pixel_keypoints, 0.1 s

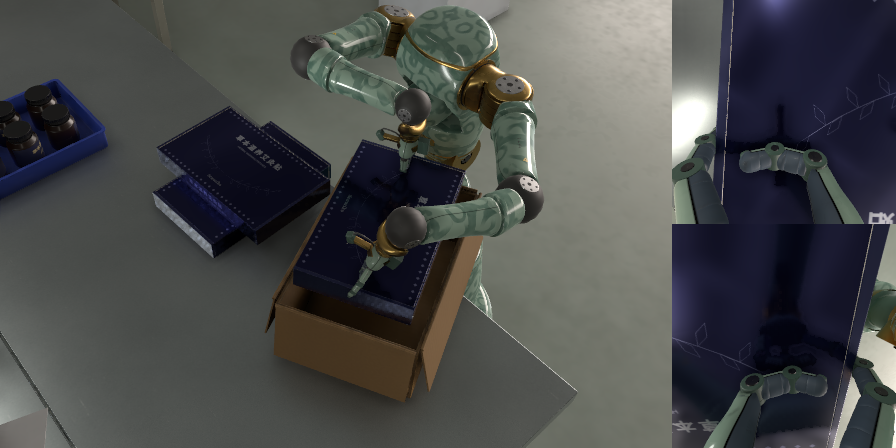R 140 -105 1444, -1 66 76, 36 -70 62, 19, tips 0 18 68, 0 48 94. L 43 89 1270, -40 48 78, 35 -71 62, 18, tips 0 -19 68, 0 -48 94. Camera 1261, 1 -66 -75

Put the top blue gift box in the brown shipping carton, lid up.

R575359497568431500571420494t500501501i500484503 L554526499526565495522580502t500500501i500517503
